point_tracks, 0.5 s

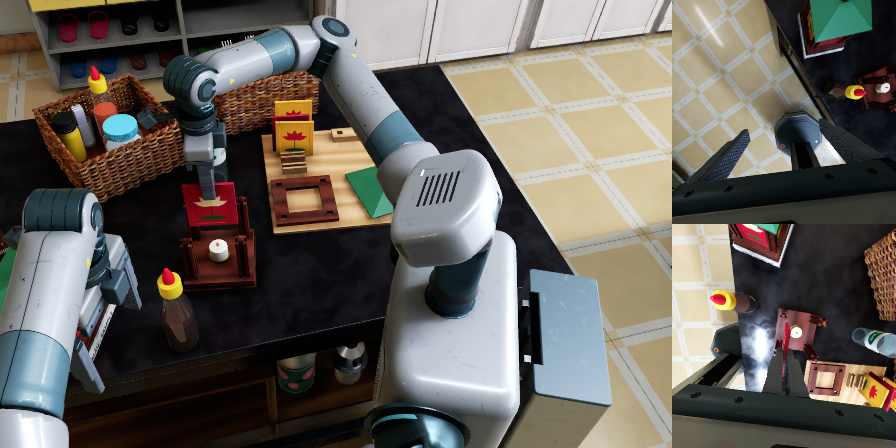R -247 -64 1252, -3 66 75, -11 -75 65, 5. L -318 168 919, -4 67 75, 16 -73 66, 128. Base. Camera 1188, 4 -66 -75
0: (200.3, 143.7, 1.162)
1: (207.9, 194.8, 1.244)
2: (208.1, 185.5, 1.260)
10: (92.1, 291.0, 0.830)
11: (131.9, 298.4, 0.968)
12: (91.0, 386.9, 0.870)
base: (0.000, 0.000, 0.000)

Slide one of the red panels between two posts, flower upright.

0: (198.2, 153.5, 1.166)
1: (205.6, 203.0, 1.249)
2: (205.8, 195.6, 1.262)
10: (92.7, 290.6, 0.830)
11: (132.3, 298.0, 0.969)
12: (91.5, 386.5, 0.871)
